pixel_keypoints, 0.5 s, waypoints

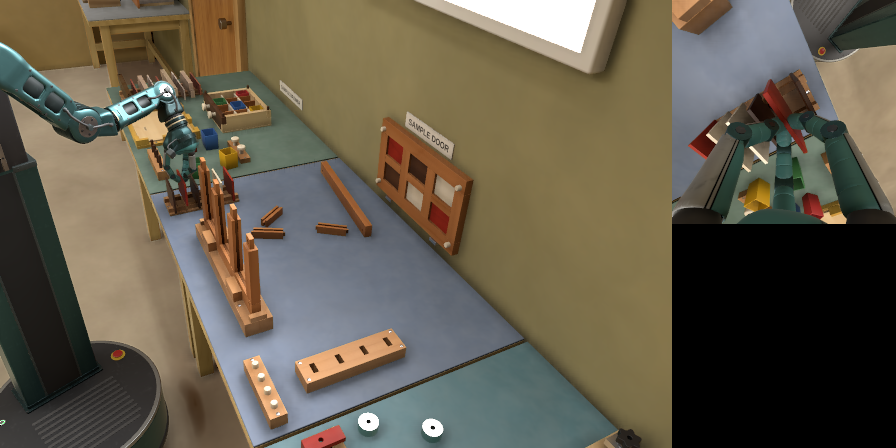R -453 -139 1627, -10 83 54, -83 -37 42, 0, tips 0 -6 151, 12 7 152, -6 3 152. Base. Camera 939, 4 -82 -57

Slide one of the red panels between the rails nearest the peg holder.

R346369495355429491342421499t500525483i466481473m530483472 B500500500
